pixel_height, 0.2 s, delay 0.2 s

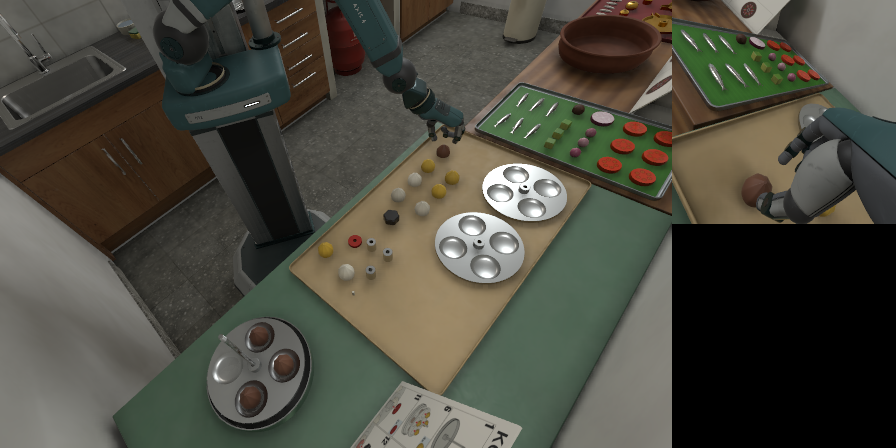R 206 639 745, 6 99 16, 94 0 -35, 24, tips 15 20 124, 15 74 125, 7 43 74. Camera 705, -11 79 60, 99 14 0

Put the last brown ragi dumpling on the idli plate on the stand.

R443142048500500500508t500494500i500505500m500500500
